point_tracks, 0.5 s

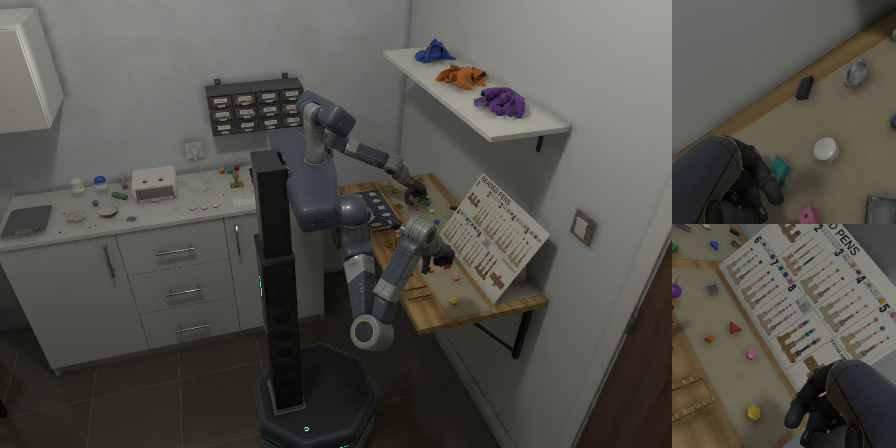R 294 138 1551, 0 82 57, 70 -41 59, 13, tips 17 27 106, 18 66 108, 6 43 74, -10 40 66, -21 39 59. L 340 -89 2187, 0 82 57, -90 25 -36, 12, tips 18 -28 107, 17 -66 108, 6 -44 74, -10 -40 66, -22 -40 59. Base. Camera 2062, 0 -82 -57
0: (435.7, 236.5, 1.482)
1: (428.1, 270.7, 1.541)
2: (434.4, 265.7, 1.560)
3: (0.017, 0.027, 0.106)
4: (0.018, 0.066, 0.108)
5: (0.006, 0.043, 0.074)
6: (-0.010, 0.040, 0.066)
7: (-0.021, 0.039, 0.059)
10: (416.4, 178.1, 2.118)
11: (410.8, 203.2, 2.181)
12: (417.0, 201.5, 2.192)
13: (0.018, -0.028, 0.107)
14: (0.017, -0.066, 0.108)
15: (0.006, -0.044, 0.074)
16: (-0.010, -0.040, 0.066)
17: (-0.022, -0.040, 0.059)
base: (0.000, 0.000, 0.000)

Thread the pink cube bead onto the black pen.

0: (435.8, 236.6, 1.482)
1: (428.1, 270.7, 1.541)
2: (434.5, 265.8, 1.561)
5: (0.006, 0.044, 0.073)
10: (416.9, 178.8, 2.118)
11: (411.2, 203.8, 2.182)
12: (417.5, 202.2, 2.192)
14: (0.017, -0.065, 0.108)
